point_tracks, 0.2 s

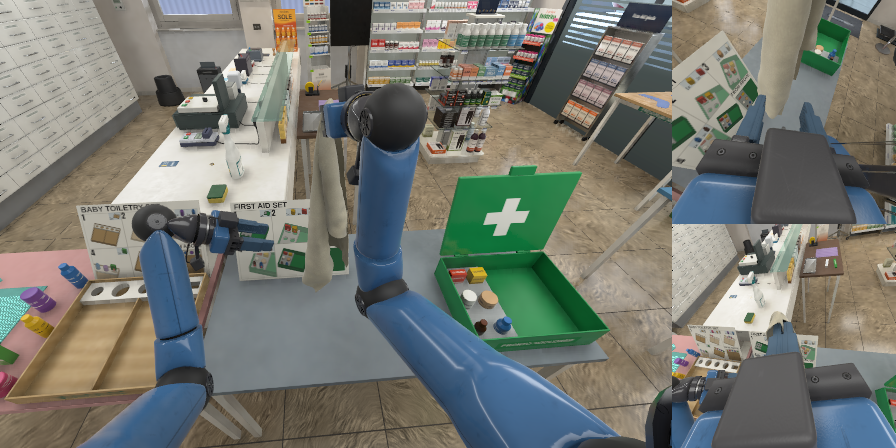R -3 -204 517, -32 -35 88, 94 -23 25, 2. L -174 31 657, 80 14 58, 38 63 -68, 50. Base. Camera 1647, 0 -73 -68
0: (358.0, 116.9, 0.412)
1: (327.8, 117.3, 0.515)
2: (338.5, 115.8, 0.520)
10: (211.0, 229.6, 0.587)
11: (266.7, 245.8, 0.633)
12: (260.8, 226.7, 0.681)
base: (0.000, 0.000, 0.000)

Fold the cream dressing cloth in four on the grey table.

0: (358.0, 116.9, 0.412)
1: (328.3, 117.2, 0.515)
2: (338.1, 115.8, 0.520)
